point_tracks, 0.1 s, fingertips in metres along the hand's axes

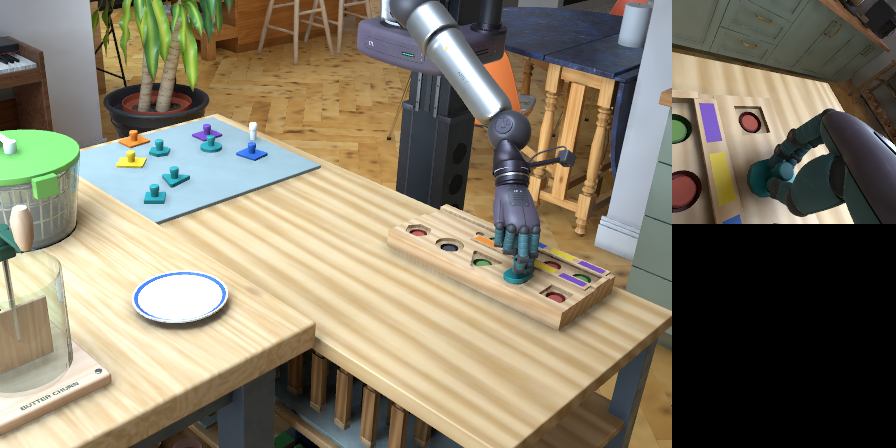R 320 70 1402, -3 93 37, 4 37 -93, 9, tips 16 33 124, 24 56 126, 7 58 125, -10 43 56, -22 42 51. Base. Camera 751, 4 -89 -46
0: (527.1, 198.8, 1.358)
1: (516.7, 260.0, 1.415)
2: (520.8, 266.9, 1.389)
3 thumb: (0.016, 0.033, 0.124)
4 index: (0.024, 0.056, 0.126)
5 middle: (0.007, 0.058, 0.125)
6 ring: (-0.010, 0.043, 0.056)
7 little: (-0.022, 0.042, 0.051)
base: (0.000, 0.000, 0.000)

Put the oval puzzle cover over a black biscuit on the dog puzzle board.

0: (528.8, 204.3, 1.350)
1: (517.6, 264.0, 1.411)
2: (520.3, 269.6, 1.393)
3 thumb: (0.016, 0.043, 0.121)
4 index: (0.023, 0.050, 0.124)
5 middle: (0.006, 0.053, 0.123)
